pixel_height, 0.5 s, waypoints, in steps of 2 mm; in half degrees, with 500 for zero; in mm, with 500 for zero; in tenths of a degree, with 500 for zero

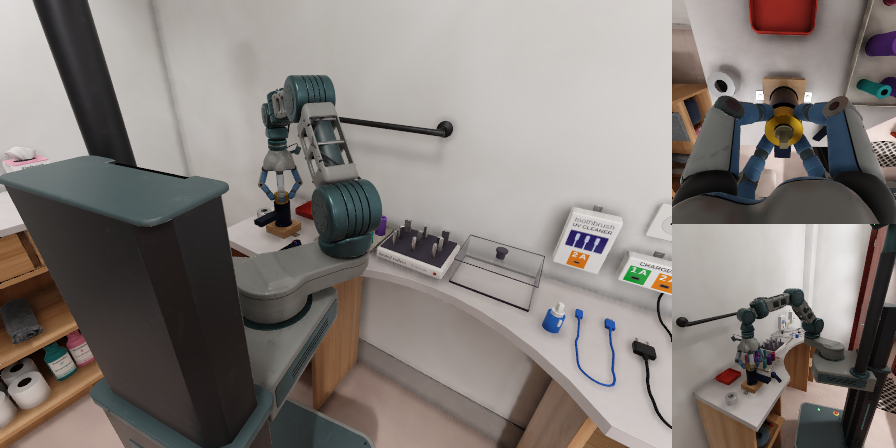R -181 411 978, 0 100 0, 19 0 -98, 42, tips 0 -31 156, 31 0 157, 0 30 157, -30 0 157. Base. Camera 1351, 1 47 88, 100 -1 0

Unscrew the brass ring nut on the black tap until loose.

R281194470500526500509t500495500i505500500m500505500r495500500 B500500500
